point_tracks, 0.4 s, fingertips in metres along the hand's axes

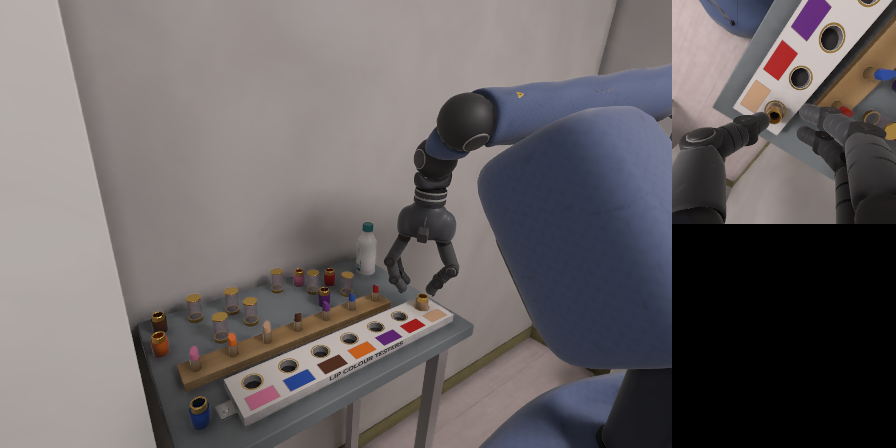R 171 123 768, -4 92 39, -93 -18 33, 34, tips 0 -29 176, 15 28 178, -15 27 178. Base. Camera 469, 2 -93 -37
0: (424.3, 229.4, 0.721)
1: (429.9, 284.8, 0.759)
2: (403.9, 278.9, 0.777)
3 thumb: (0.000, -0.029, 0.176)
4 index: (0.015, 0.028, 0.178)
5 middle: (-0.015, 0.027, 0.178)
base: (0.000, 0.000, 0.000)

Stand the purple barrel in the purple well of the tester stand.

0: (376.8, 216.7, 0.726)
1: (385.5, 271.5, 0.767)
2: (359.6, 268.1, 0.777)
base: (0.000, 0.000, -0.001)
